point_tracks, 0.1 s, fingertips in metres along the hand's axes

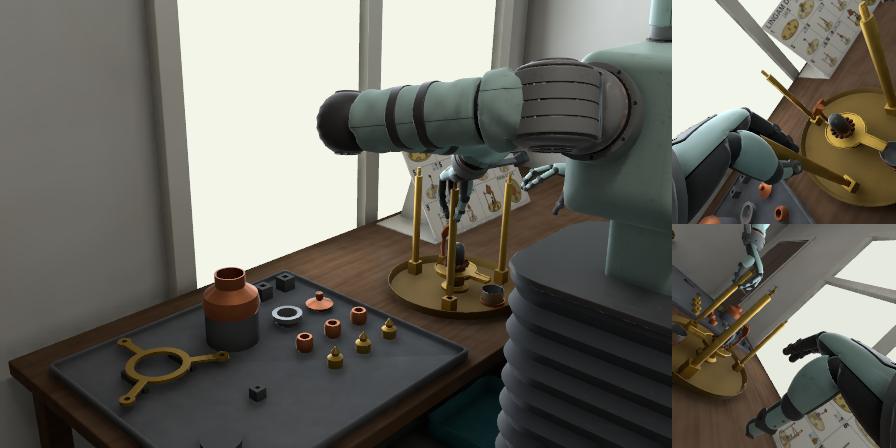R 447 -55 1664, -62 77 17, -76 -53 -37, 81, tips 13 -9 103, 20 89 104, 5 89 105. L 217 -20 1416, 0 92 40, 47 35 -81, 7, tips 12 -27 105, 20 -46 106, 6 -47 105. Base. Camera 698, 0 -93 -36
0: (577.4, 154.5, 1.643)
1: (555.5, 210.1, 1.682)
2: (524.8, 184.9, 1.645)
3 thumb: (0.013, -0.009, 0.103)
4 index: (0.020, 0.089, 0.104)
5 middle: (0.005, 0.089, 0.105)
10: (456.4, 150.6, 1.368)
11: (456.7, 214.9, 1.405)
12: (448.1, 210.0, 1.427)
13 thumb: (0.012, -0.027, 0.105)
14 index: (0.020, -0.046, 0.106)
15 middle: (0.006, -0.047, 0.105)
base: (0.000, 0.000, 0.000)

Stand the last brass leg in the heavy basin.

0: (577.4, 154.5, 1.643)
1: (555.6, 210.1, 1.682)
2: (524.8, 184.9, 1.645)
3 thumb: (0.013, -0.010, 0.103)
10: (456.5, 151.9, 1.369)
11: (455.6, 215.5, 1.409)
12: (449.2, 211.8, 1.425)
13 thumb: (0.015, -0.043, 0.099)
14 index: (0.017, -0.034, 0.101)
15 middle: (0.005, -0.042, 0.103)
